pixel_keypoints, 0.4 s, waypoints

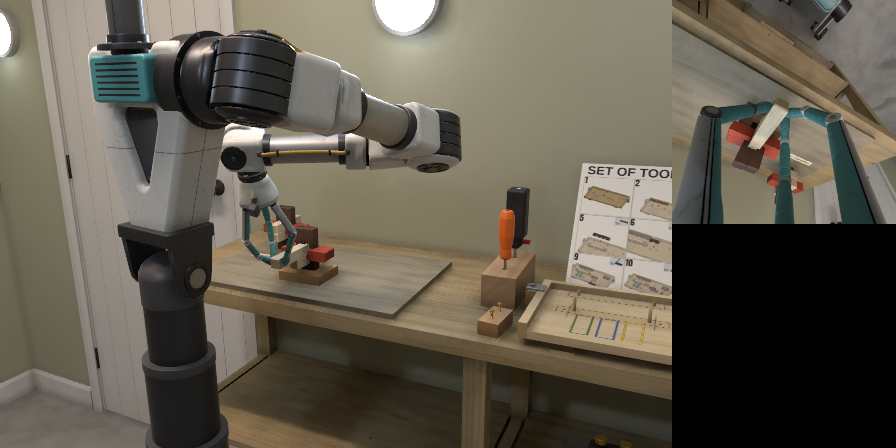R -134 77 1333, 16 85 50, -87 -12 47, 12, tips 0 -27 198, 4 4 199, -3 4 199. Base. Camera 505, -3 -97 -26

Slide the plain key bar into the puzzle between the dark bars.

R434476519456547514435542523t500529490i465479479m536478477 B500500500
